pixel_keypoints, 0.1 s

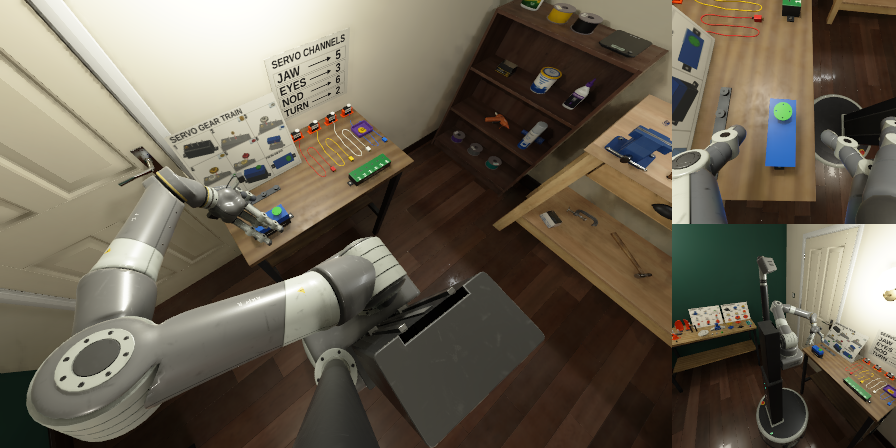R -264 -48 778, 45 12 89, 59 71 -39, 102, tips 0 -64 176, 30 122 159, 0 62 178, -30 122 159. Base. Camera 821, 0 -45 -89

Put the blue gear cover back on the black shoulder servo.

R386469481409460487426500480t500499500i500502498m500501500r500502499 B500500500
